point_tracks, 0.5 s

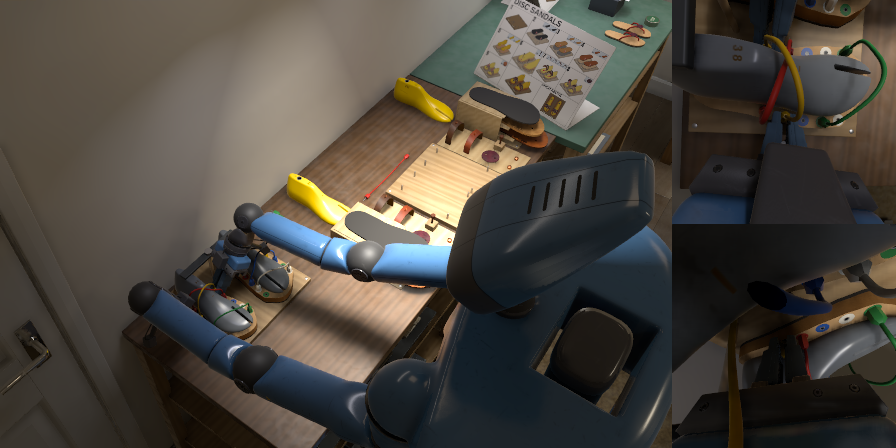R -308 167 1741, -41 82 41, 63 58 -51, 11. L -352 243 1677, 32 35 88, 73 50 -47, 11. Base. Camera 2285, 0 -67 -75
0: (233.4, 250.0, 1.691)
1: (214.4, 283.0, 1.748)
2: (220.8, 290.3, 1.733)
10: (169.7, 308.1, 1.572)
11: (199.4, 322.8, 1.670)
12: (191.7, 316.0, 1.684)
base: (0.000, 0.000, 0.000)

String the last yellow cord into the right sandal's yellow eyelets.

0: (234.0, 250.7, 1.692)
1: (213.7, 282.4, 1.751)
2: (222.1, 292.1, 1.731)
10: (169.3, 307.7, 1.569)
11: (200.4, 323.3, 1.666)
12: (190.2, 314.3, 1.685)
